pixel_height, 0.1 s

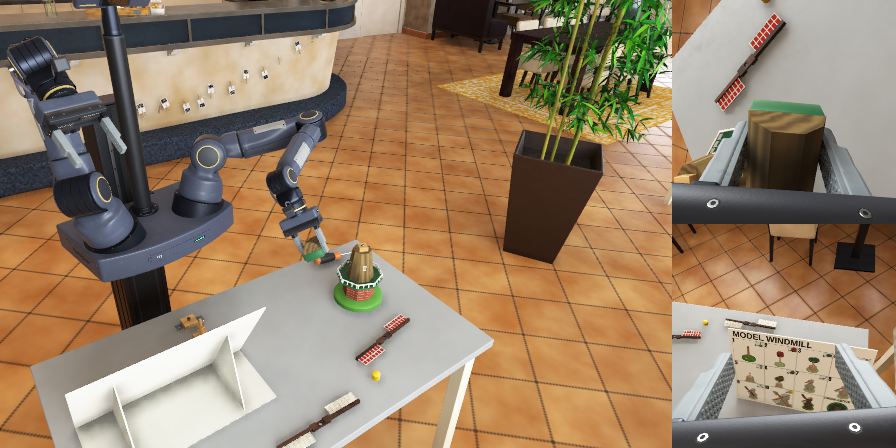R -433 398 871, 61 64 -46, -60 0 -80, 81. L -16 799 1148, 45 82 -35, -87 48 0, 51. Base. Camera 1018, 3 52 85, 100 -5 0

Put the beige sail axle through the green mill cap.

R098152620500500500500 L324245228512482525490 B500500500
